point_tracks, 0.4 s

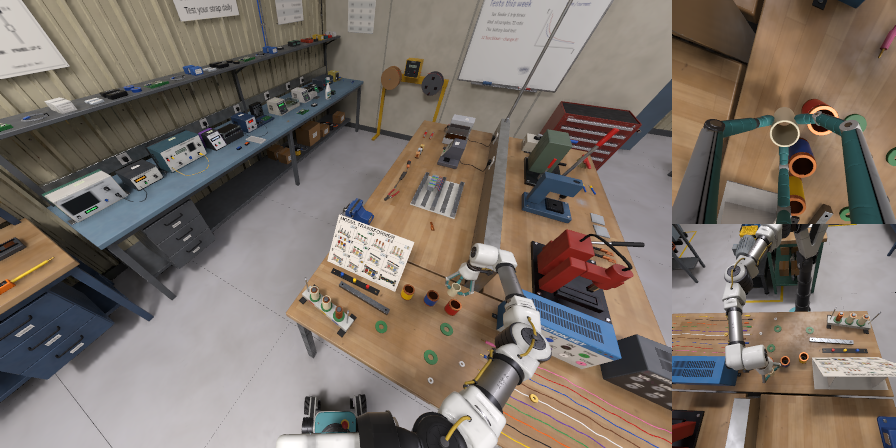R 593 319 1113, 1 68 73, -63 57 -52, 36, tips 0 -23 199, 21 12 199, -22 12 199. Base. Camera 1137, -1 -68 -73
0: (464.5, 274.8, 1.025)
1: (456.4, 283.1, 1.127)
2: (452.5, 291.2, 1.098)
3: (0.000, -0.023, 0.199)
4: (0.021, 0.012, 0.199)
5: (-0.022, 0.012, 0.199)
base: (0.000, 0.000, 0.000)

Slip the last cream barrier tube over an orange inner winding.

0: (446.3, 273.8, 0.979)
1: (438.9, 283.7, 1.078)
2: (435.5, 289.9, 1.056)
3: (0.000, -0.010, 0.195)
4: (0.004, 0.002, 0.193)
5: (-0.005, 0.002, 0.194)
